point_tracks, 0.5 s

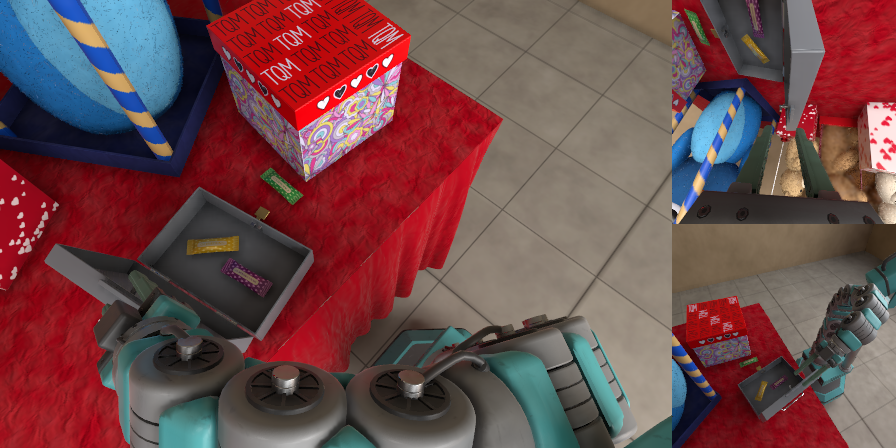R -233 81 455, -58 -19 79, -56 80 -21, 33. Camera 708, -1 -43 -90
0: (149.3, 341.6, 0.360)
1: (140.7, 275.7, 0.461)
2: (108.8, 316.3, 0.450)

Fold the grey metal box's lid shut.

0: (138.1, 357.3, 0.357)
1: (131.4, 284.9, 0.456)
2: (104.2, 327.9, 0.449)
